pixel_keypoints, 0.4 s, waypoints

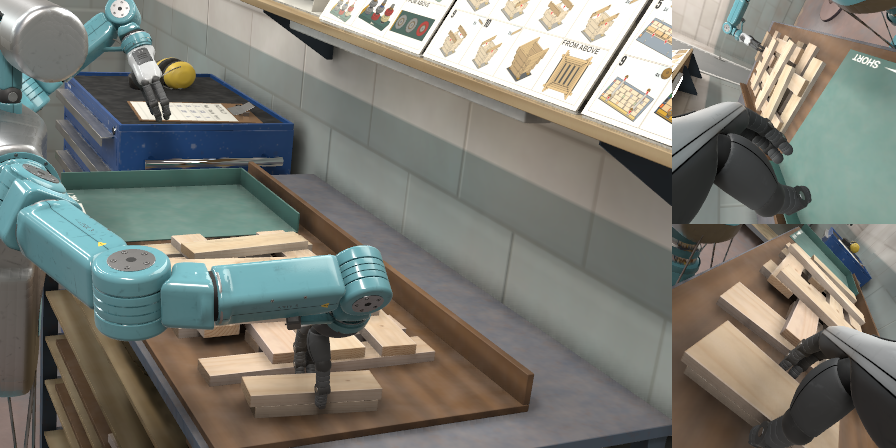R -33 222 1438, -10 95 30, -29 -32 90, 70, tips 15 4 125, 21 89 125, 4 89 126. L -380 -237 2196, 22 87 43, -42 -32 85, 40, tips 15 -19 124, 21 -74 125, 4 -75 125. Base. Camera 696, 10 -95 -31

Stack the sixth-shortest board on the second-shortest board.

R484597499484738501468697498t500500500i500500500m500499500 L305253500318327501325337499t500500500i500500500m500500500 B500500500
